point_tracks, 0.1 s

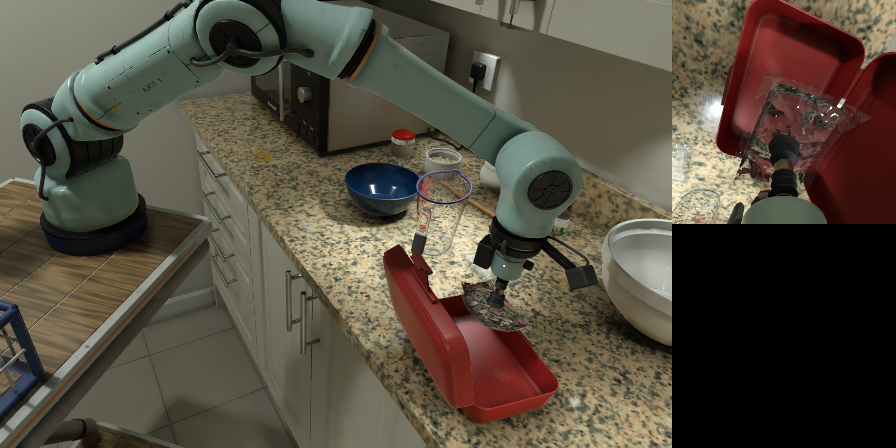R 220 109 698, -8 84 54, -61 38 -70, 0. Camera 592, 4 -83 -55
0: (518.3, 229.4, 0.634)
1: (496.9, 298.3, 0.705)
2: (491.3, 305.5, 0.691)

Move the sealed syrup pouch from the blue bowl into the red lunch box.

0: (517.7, 233.2, 0.636)
1: (496.4, 301.5, 0.708)
2: (490.8, 308.6, 0.694)
